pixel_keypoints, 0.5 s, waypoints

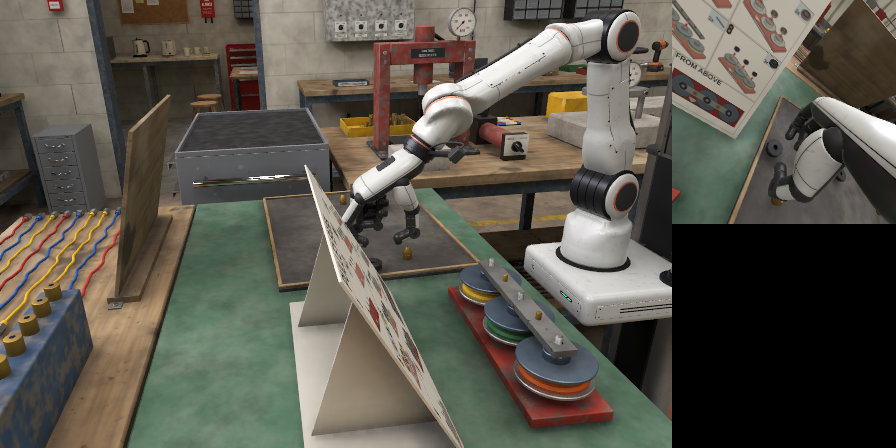R 91 43 1059, 5 92 38, -99 8 -7, 30, tips 23 31 155, 23 102 157, 9 62 105, -14 57 94, -31 55 84. Base. Camera 501, -3 -93 -37

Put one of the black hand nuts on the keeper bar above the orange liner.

R539459511552540511528543510t500500500i500500500m500500500r500501500l501500500 B500500500
